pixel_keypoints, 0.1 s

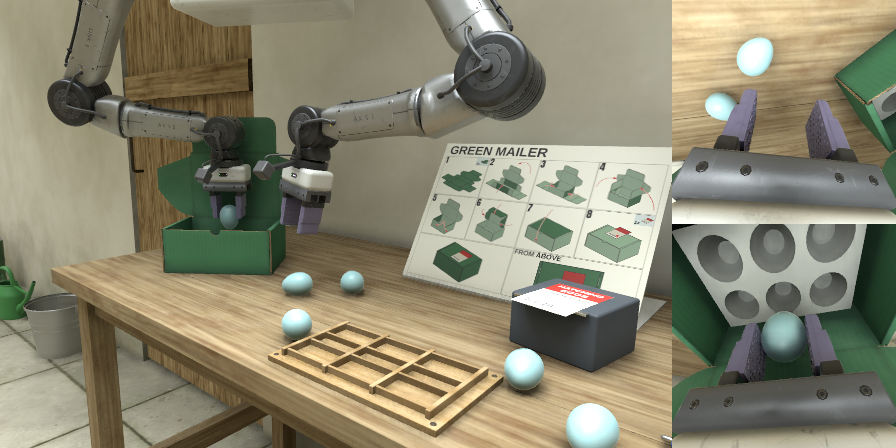R -238 -27 1122, 1 97 23, -100 -1 9, 42. L -67 -2 922, -18 96 21, -56 -28 78, 52. Base. Camera 291, 0 -98 -18

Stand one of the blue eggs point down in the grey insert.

R390400500406481500381480500 L459413482454506489458520474 B500500500
